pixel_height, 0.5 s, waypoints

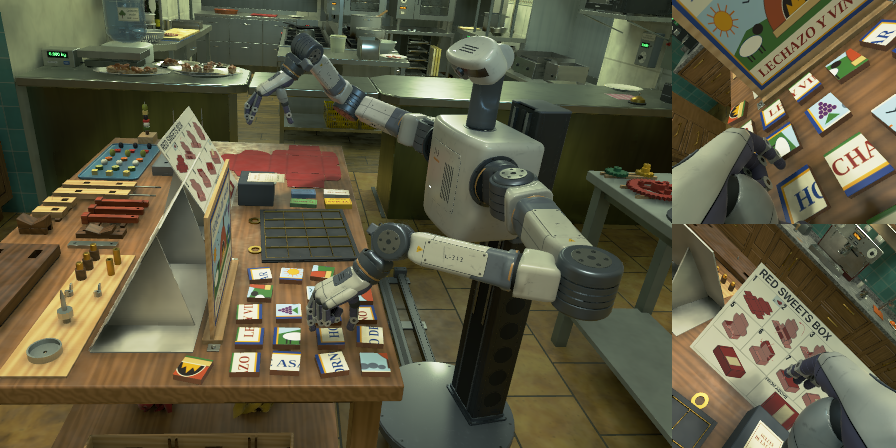R -167 384 1487, 0 100 0, -97 0 -23, 96, tips 15 -12 123, 21 106 124, 4 106 125, -13 107 122, -28 104 102. L 28 627 855, 0 100 0, 99 0 11, 40, tips 15 -9 124, 15 -84 125, 6 -43 74, -10 -40 66, -22 -39 60. Base. Camera 667, 3 43 90, 100 -6 0

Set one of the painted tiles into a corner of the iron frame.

R269119282500500500500 L330333018500500500501t500500500i500500500m500499500r500500500l500500499 B500501500
